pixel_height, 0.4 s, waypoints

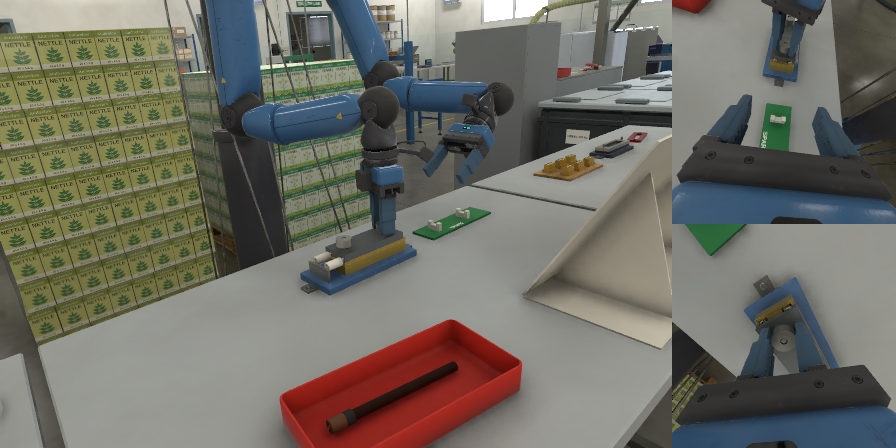R 66 322 829, 0 100 0, 32 0 -95, 30. L 215 262 957, -64 59 -50, -62 0 79, 80. Base. Camera 390, -3 35 94, 100 8 0

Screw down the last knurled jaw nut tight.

R383224068500529500516 L444171129 B500500500
